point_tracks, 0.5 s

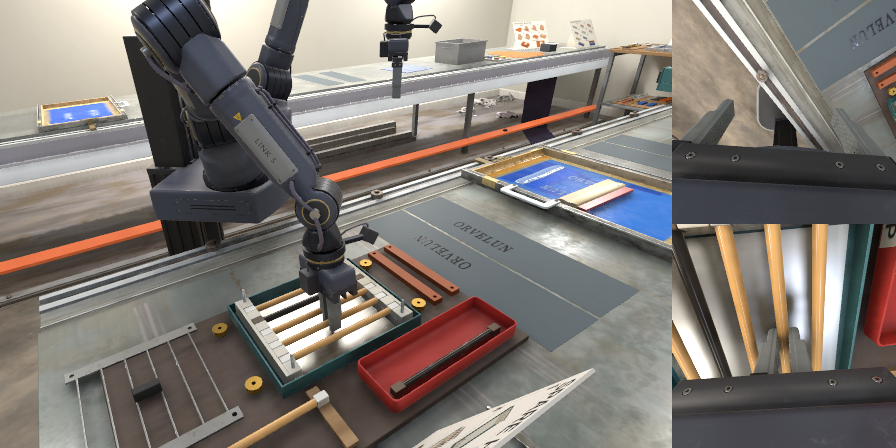R -7 171 742, 8 91 40, 54 30 -79, 11. L 156 -349 1075, 3 88 48, -13 48 -87, 110. Base. Camera 544, -3 -88 -48
0: (324.6, 260.2, 0.693)
1: (326.3, 315.3, 0.754)
2: (335.5, 323.5, 0.730)
10: (397.6, 36.7, 1.017)
11: (395.4, 92.8, 1.019)
12: (395.7, 82.8, 1.131)
base: (0.000, 0.000, 0.000)

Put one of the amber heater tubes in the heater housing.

0: (324.7, 260.8, 0.694)
1: (324.2, 314.0, 0.760)
2: (337.9, 326.3, 0.724)
10: (397.5, 36.5, 1.017)
11: (395.4, 92.6, 1.019)
12: (395.7, 82.7, 1.131)
